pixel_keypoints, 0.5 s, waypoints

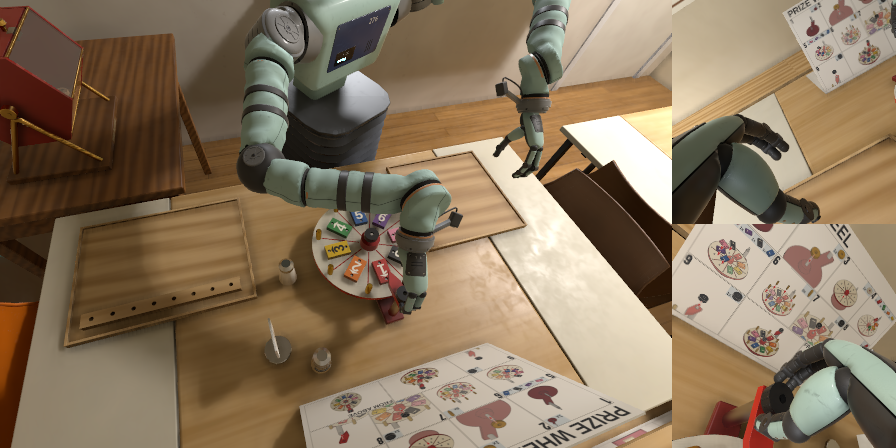R 137 135 615, -7 55 83, -4 83 -56, 35, tips 13 15 104, 18 62 106, 3 62 105. L 401 -142 742, -33 62 71, -40 -77 49, 57, tips 13 -4 104, 18 -74 105, 4 -74 105. Base. Camera 706, 7 -55 -83

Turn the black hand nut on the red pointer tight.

R586561501554589489582614514t500499500i499503500m500504500 L710343500657391502681427497t500500500i500500500m500500500 B500500500
